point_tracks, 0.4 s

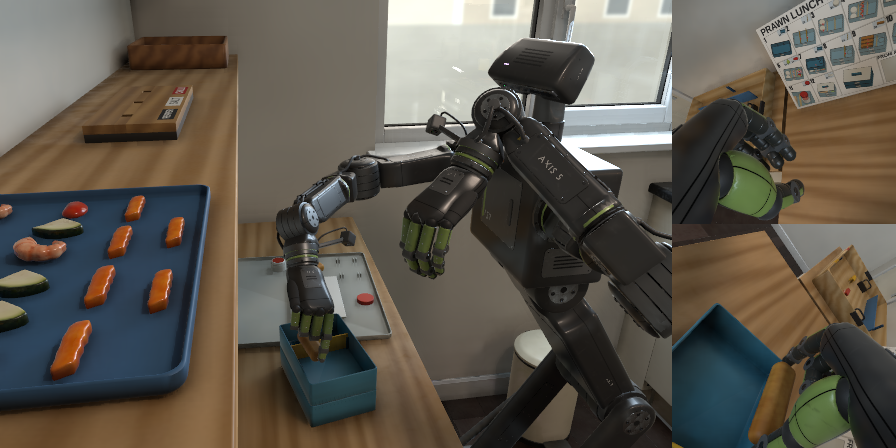R -42 215 1028, -13 95 28, 39 31 -86, 59, tips 15 -7 124, 16 90 127, 6 44 69, -10 41 62, -21 40 56. L 130 53 802, 1 92 40, 82 -24 53, 18, tips 15 -30 125, 21 -63 125, 5 -63 125, -12 -63 122, -27 -66 109. Base. Camera 740, 0 -92 -40
0: (319.8, 280.1, 0.994)
1: (304.4, 330.4, 1.062)
2: (319.9, 351.7, 0.994)
3: (0.015, -0.007, 0.124)
4: (0.016, 0.090, 0.127)
5: (0.006, 0.044, 0.069)
6: (-0.010, 0.041, 0.062)
7: (-0.021, 0.040, 0.056)
10: (431.7, 180.5, 0.755)
11: (436.3, 256.8, 0.812)
12: (416.6, 264.1, 0.792)
13: (0.015, -0.030, 0.125)
14: (0.021, -0.063, 0.125)
15: (0.005, -0.063, 0.125)
16: (-0.012, -0.063, 0.122)
17: (-0.027, -0.066, 0.109)
base: (0.000, 0.000, 0.000)

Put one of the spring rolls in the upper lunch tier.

0: (319.8, 282.5, 0.996)
1: (305.7, 334.6, 1.057)
2: (318.3, 351.9, 1.002)
3: (0.015, -0.004, 0.125)
4: (0.016, 0.085, 0.128)
6: (-0.010, 0.041, 0.061)
10: (431.7, 180.5, 0.755)
11: (436.3, 256.8, 0.812)
12: (416.7, 264.1, 0.792)
